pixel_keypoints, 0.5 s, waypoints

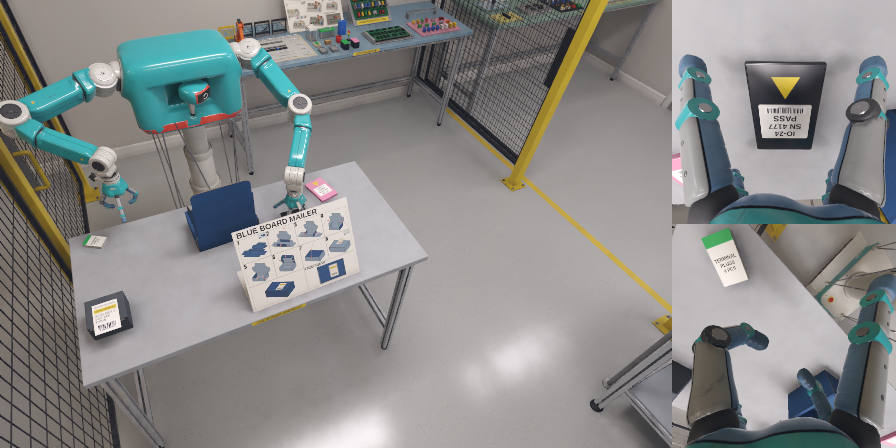R -795 -69 1615, -5 69 73, 91 -27 32, 46, tips 0 -29 111, 96 0 109, 0 30 111, -95 0 110. L -167 -36 1770, -6 67 74, -39 67 -63, 126, tips 0 91 113, 92 0 112, 0 -91 113, -91 0 113. Base. Camera 2185, 5 -68 -74

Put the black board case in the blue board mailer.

R277434500276474499297467501t500499500i501500499m500500500r497500497 L458463516450511515466476514t500496501i496500501m500486486r501500499 B500500500
